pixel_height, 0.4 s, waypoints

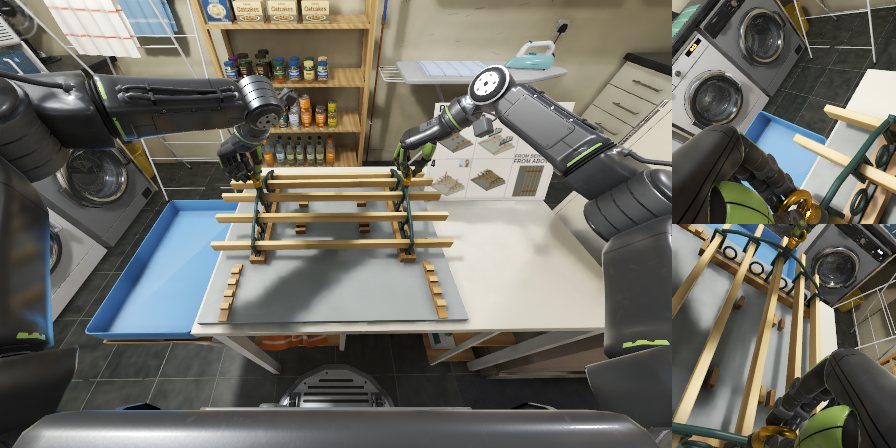R 189 357 474, 1 100 0, -97 1 24, 5, tips 15 37 125, 22 54 126, 4 59 126, -13 54 121, -28 53 109. L -212 357 466, 1 100 0, 87 -1 -48, 2, tips 16 -37 125, 21 -55 126, 4 -54 125, -12 -51 122, -28 -54 109. Base. Head 0 50. Camera 546, 0 77 64, 100 0 0

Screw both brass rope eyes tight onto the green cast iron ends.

R408171190501577501495t504531486i499486493m501490495r500497500l500500500 L251172190501574499498t502469485i499515492m501509496r500503500l500504500 B500500500
